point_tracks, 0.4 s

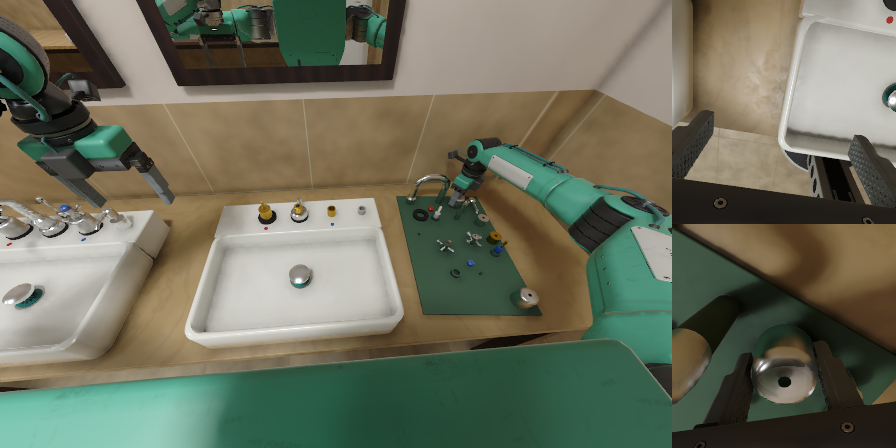R 455 -93 847, 0 64 77, 77 -49 40, 47. L -361 -46 397, -1 64 77, 100 -6 5, 110. Base. Camera 628, 0 -63 -77
0: (469.9, 172.6, 0.755)
1: (450.3, 202.4, 0.834)
2: (460.2, 194.4, 0.861)
10: (69.4, 132.9, 0.304)
11: (169.0, 195.2, 0.400)
12: (92.3, 198.8, 0.393)
base: (0.000, 0.000, 0.000)

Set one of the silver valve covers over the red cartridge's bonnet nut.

0: (472.8, 167.8, 0.740)
1: (453.3, 198.0, 0.821)
2: (461.8, 191.1, 0.844)
